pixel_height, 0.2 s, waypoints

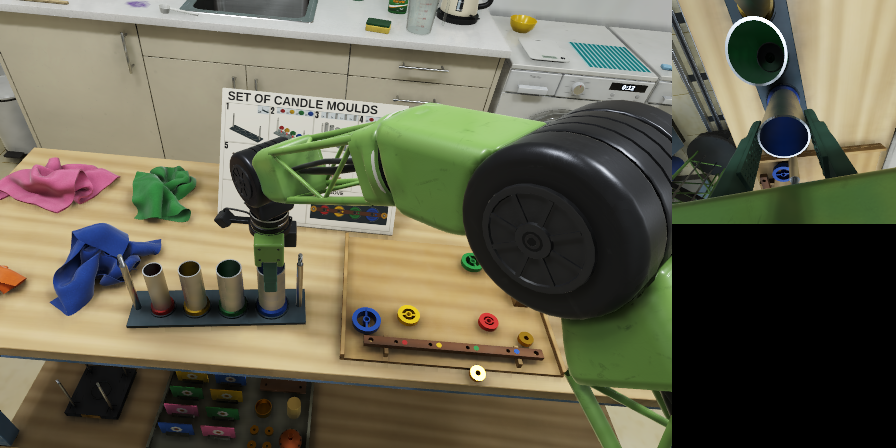R -71 662 556, 0 100 0, -8 0 100, 51. Base. Camera 760, 5 68 73, 100 -8 0

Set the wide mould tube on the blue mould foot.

R270276094500500499489 B500500500
